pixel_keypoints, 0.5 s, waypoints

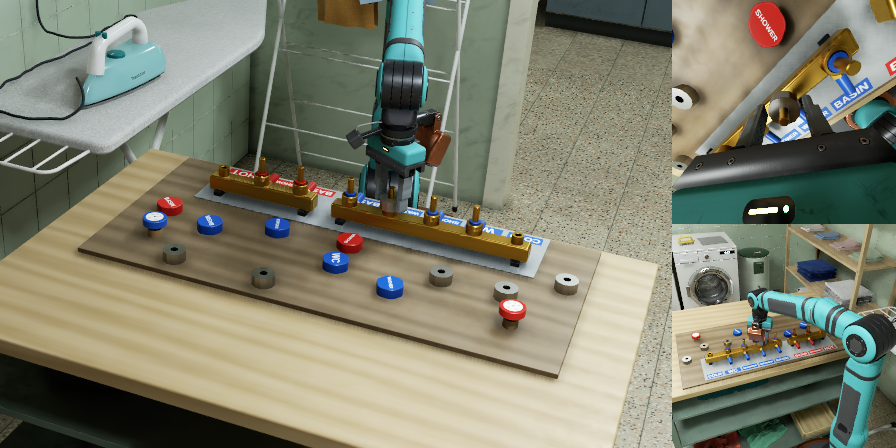R 101 -45 2003, -6 88 48, -61 -41 68, 49. Base. Camera 1004, 6 -87 -48

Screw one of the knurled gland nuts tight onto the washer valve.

R559373500556466508550459492 B500500500
